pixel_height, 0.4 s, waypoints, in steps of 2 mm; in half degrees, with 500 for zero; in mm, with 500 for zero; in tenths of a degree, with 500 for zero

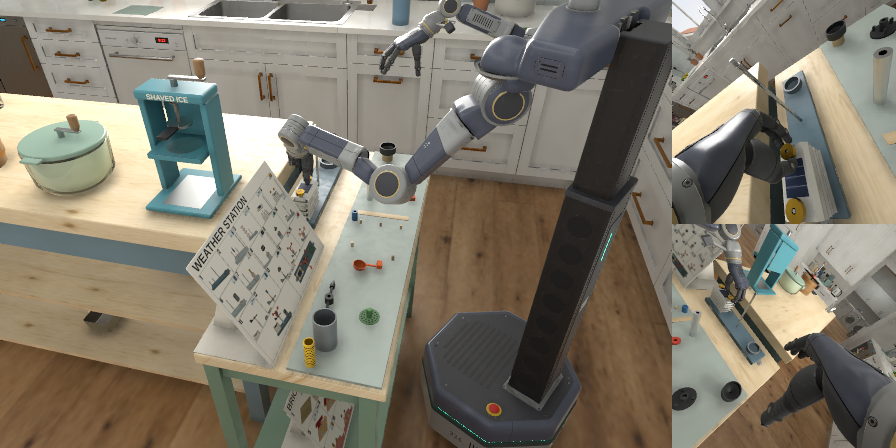R 197 587 1578, -17 99 -3, -97 -17 -20, 96, tips 15 -12 123, 21 106 124, 4 106 125, -13 107 122, -28 104 102. L -105 786 1267, 0 100 0, 0 0 -100, 23, tips 17 -27 125, 24 -65 125, 7 -65 125, -10 -41 56, -22 -42 51. Base. Camera 1705, -1 61 80, 100 2 0

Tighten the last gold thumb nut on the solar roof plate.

R400071559 L307176459500415500508t498504500i500497500m500496500r500501506l501503506 B500500500
